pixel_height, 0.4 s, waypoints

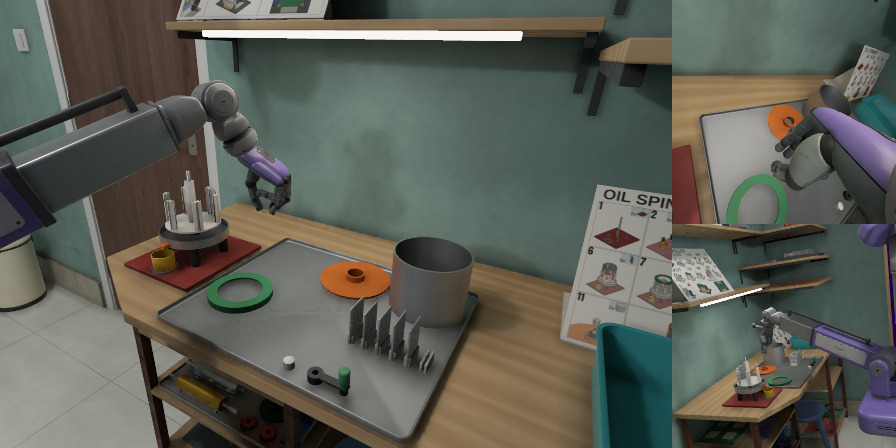R -136 297 786, -17 98 12, 98 15 14, 12, tips 14 34 122, 21 60 122, 4 60 123, -9 31 78, -18 32 70. Base. Camera 484, 1 39 92, 100 -3 0

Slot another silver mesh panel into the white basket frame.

R320237166499532500500t500500500i500500500m500500500r500500500l500500500 B500500500
